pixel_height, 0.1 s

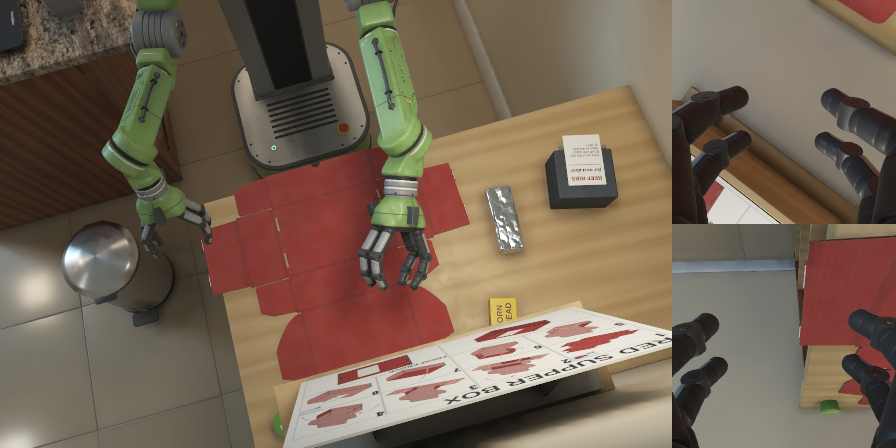R -417 1171 328, 12 90 -42, 96 0 27, 90, tips 18 -53 147, 18 53 147, -18 53 147, -18 -53 147. L 24 1032 206, -10 33 -94, 82 56 11, 50, tips 18 33 146, 18 -33 147, -18 -33 147, -18 33 147. Base. Camera 1253, -7 95 29, 100 8 0

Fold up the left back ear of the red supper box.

R191253080494500498499t500500500i500500500m500500500r500500500 L413268156530506480501t500501500i500500500m500500500r500500500
